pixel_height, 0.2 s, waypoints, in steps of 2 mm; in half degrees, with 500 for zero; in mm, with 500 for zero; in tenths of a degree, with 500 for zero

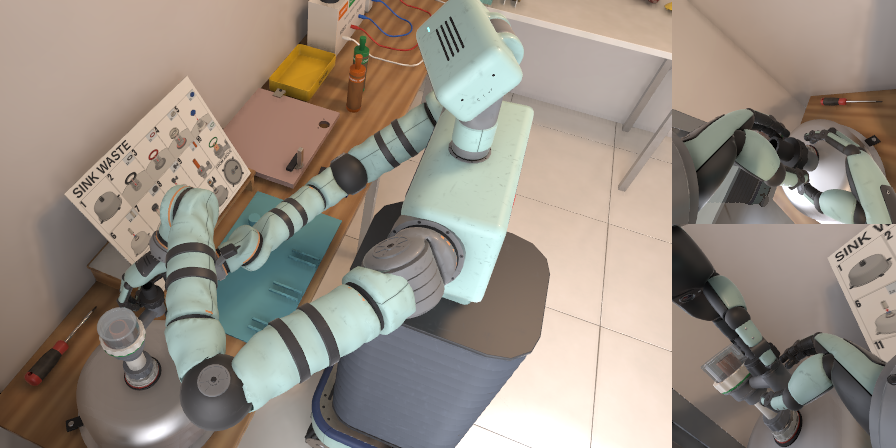R -276 836 476, -36 14 -92, -93 0 37, 47, tips 13 9 104, 18 70 105, 4 69 105. L -275 795 475, 0 100 0, 82 0 58, 50, tips 13 -8 105, 20 -71 106, 5 -70 105. Base. Camera 1839, 5 77 63, 100 -6 0

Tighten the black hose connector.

R154305502500500500499t500499500i500500500m500500500 L150294522500500500499t500498500i500501500m500501500 B500500500
